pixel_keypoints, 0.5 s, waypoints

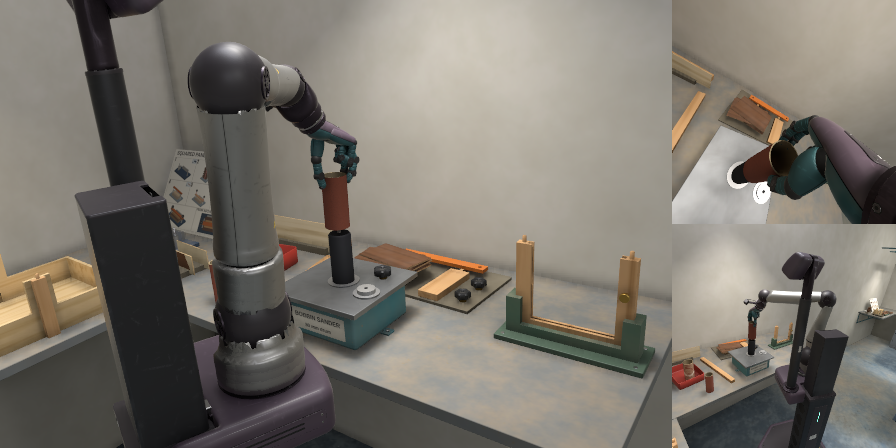R -4 -95 1205, 8 95 31, 76 -26 60, 48, tips 16 15 125, 24 78 125, 6 77 125, -10 43 56, -22 42 51. Base. Camera 1427, -9 -94 -32

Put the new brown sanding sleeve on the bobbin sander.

R495356505489444508508437501t501517498i499491498m500492498r500500500l501499501 B500500500
